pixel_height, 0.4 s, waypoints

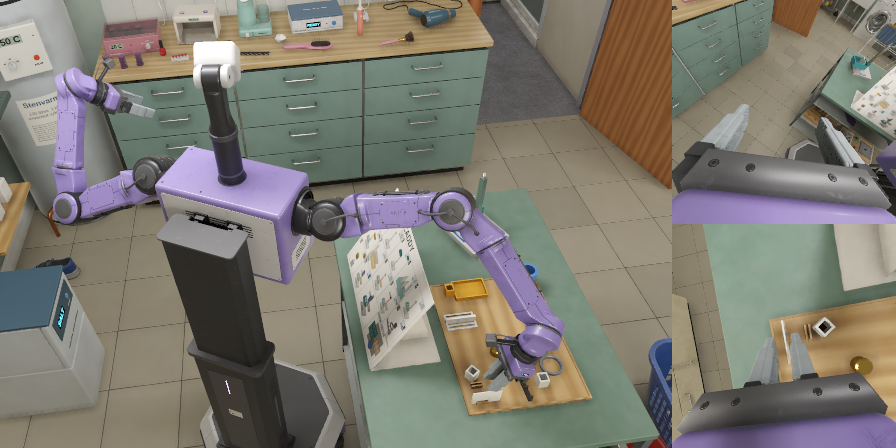R 342 1314 770, -42 91 -5, -13 0 99, 22. L -601 1000 1518, 69 62 39, 56 -10 -82, 94. Base. Camera 1419, -2 70 71, 100 3 0

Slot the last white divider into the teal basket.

R488391052500500500500 L143106419 B500500500
